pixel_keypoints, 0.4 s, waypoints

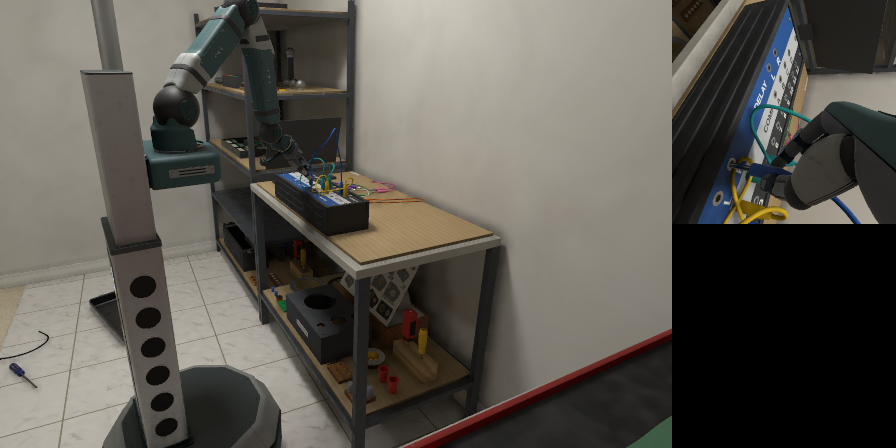R -91 -171 1568, 64 73 25, 0 -33 95, 1, tips 19 35 124, 18 57 125, 7 45 62. Base. Camera 1339, 0 -94 -35

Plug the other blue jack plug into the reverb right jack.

R451391502473430505474429498t501522491i502478490m500500500 B500500500
